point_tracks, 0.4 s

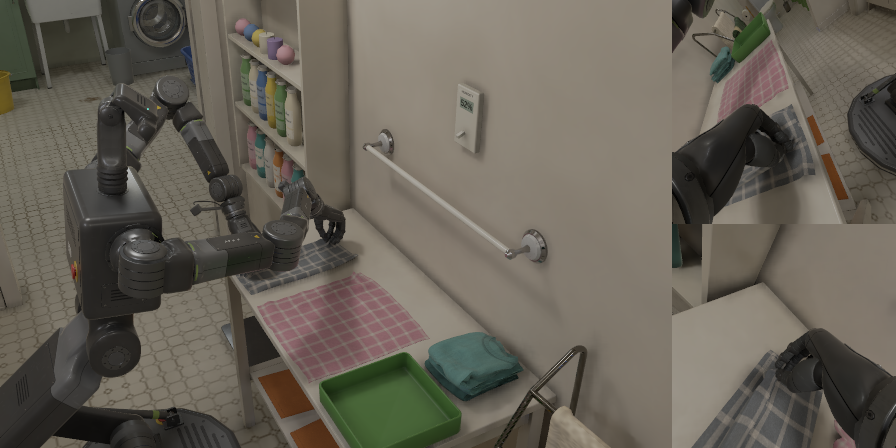R -25 41 2054, 1 85 52, 77 -34 54, 0, tips 15 43 123, 22 56 126, 4 54 125, -12 49 122, -27 50 109. L -250 117 1937, 3 86 50, -56 -40 72, 0, tips 10 -52 119, 19 -45 123, 4 -59 128, -13 -48 122, -27 -50 109. Base. Camera 1841, -2 -86 -50
0: (325.8, 201.3, 1.991)
1: (324.0, 238.1, 2.048)
2: (329.2, 235.7, 2.059)
3: (0.015, 0.043, 0.123)
4: (0.022, 0.056, 0.126)
5: (0.004, 0.054, 0.125)
6: (-0.012, 0.049, 0.122)
7: (-0.027, 0.050, 0.109)
10: (240.3, 227.9, 1.876)
11: (242.8, 263.6, 1.944)
12: (246.2, 266.8, 1.929)
13: (0.010, -0.052, 0.119)
14: (0.019, -0.045, 0.123)
15: (0.004, -0.059, 0.128)
16: (-0.013, -0.048, 0.122)
17: (-0.027, -0.050, 0.109)
base: (0.000, 0.000, 0.000)

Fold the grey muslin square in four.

0: (325.8, 201.6, 1.992)
1: (319.7, 240.3, 2.041)
2: (333.4, 233.9, 2.069)
3: (0.015, 0.022, 0.124)
4: (0.021, 0.072, 0.125)
5: (0.004, 0.069, 0.125)
6: (-0.012, 0.072, 0.121)
7: (-0.029, 0.070, 0.109)
10: (240.3, 228.0, 1.877)
11: (240.0, 261.0, 1.957)
12: (248.9, 269.6, 1.919)
13: (0.013, -0.021, 0.124)
14: (0.021, -0.071, 0.126)
15: (0.004, -0.072, 0.125)
16: (-0.012, -0.068, 0.122)
17: (-0.028, -0.073, 0.109)
